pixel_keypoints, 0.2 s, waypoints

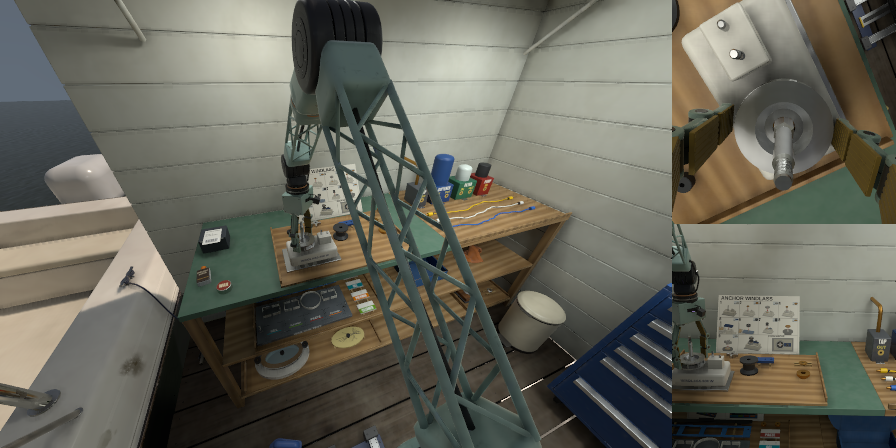R -146 69 993, 0 83 55, -29 53 -80, 116. Base. Camera 722, 0 -83 -55

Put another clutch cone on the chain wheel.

R463476479471500482459527480 B500500500
